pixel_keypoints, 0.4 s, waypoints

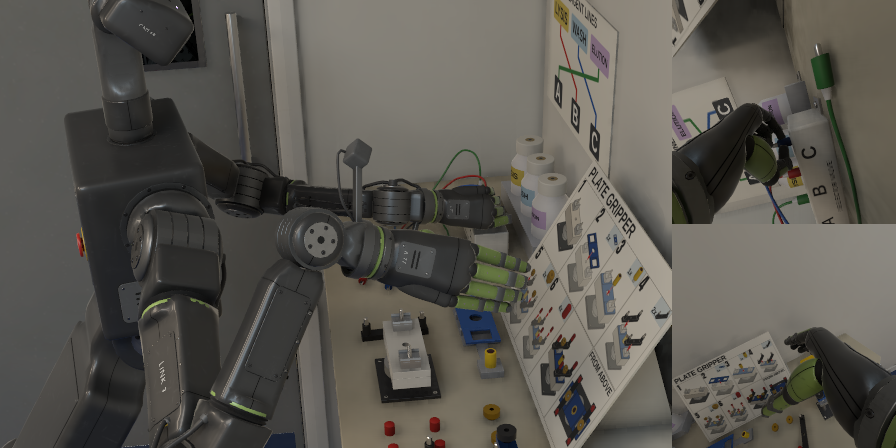R 164 45 1245, 53 14 84, 82 17 -54, 96, tips 15 -12 123, 21 106 124, 4 106 125, -13 107 122, -28 104 102. L 295 -17 1958, 57 -5 82, -82 -9 57, 1, tips 16 -36 106, 18 -58 107, 7 -45 63, -10 -43 56, -22 -42 51. Base. Camera 967, -6 -89 -46

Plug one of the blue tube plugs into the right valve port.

R591537500595542500682570500 L625497503652491502660493503t505481489i504518488m500500500r500500500l500500500 B500500500
